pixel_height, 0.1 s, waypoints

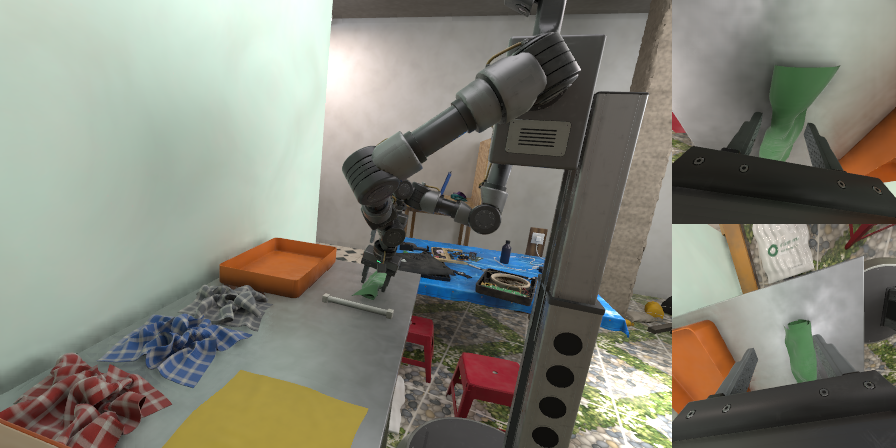R 200 333 1253, -15 99 5, 93 16 -34, 78. L 156 423 1086, -10 93 35, -92 -22 34, 59. Base. Camera 452, 2 21 98, 100 -8 0

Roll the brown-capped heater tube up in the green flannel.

R386248102501500502504 L374279043494499498505 B500500500
